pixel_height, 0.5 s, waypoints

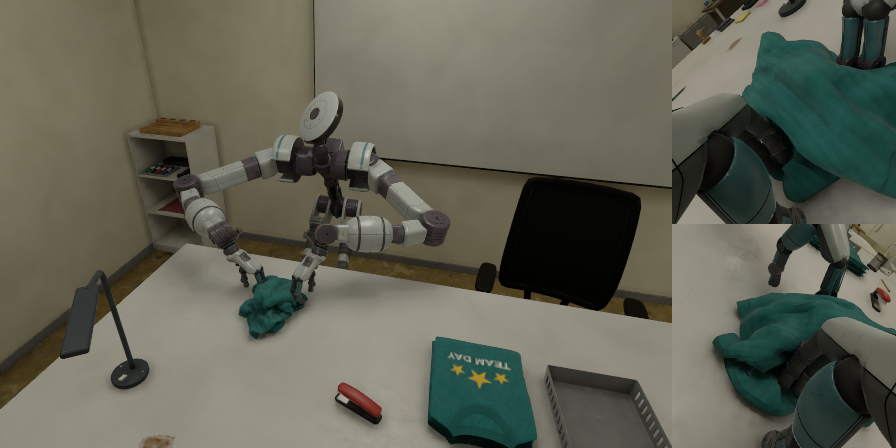R -324 1029 1317, 1 100 0, 86 -1 -51, 51, tips 22 22 153, 30 94 154, 6 94 155. L -108 1013 1259, 1 100 0, 57 -1 82, 53, tips 21 -21 153, 30 -96 155, 6 -94 154. Base. Camera 1051, 1 49 87, 100 -1 0

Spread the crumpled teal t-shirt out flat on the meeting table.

R252285021500500500501t500500500i500501500m500500500 L303295019500505500500t500500500i499500500m500500500 B500500500
